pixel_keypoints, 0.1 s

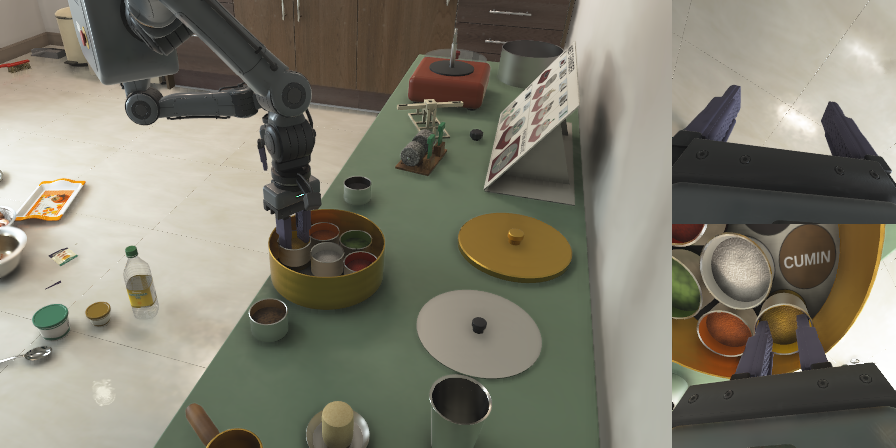R -79 27 1062, 0 83 56, -78 35 -51, 30. L -167 -187 1726, 12 88 46, -99 13 2, 94. Base. Camera 1352, 0 -83 -56

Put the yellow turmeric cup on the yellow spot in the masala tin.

R455444503467518501448530504 L439353500 B500500500
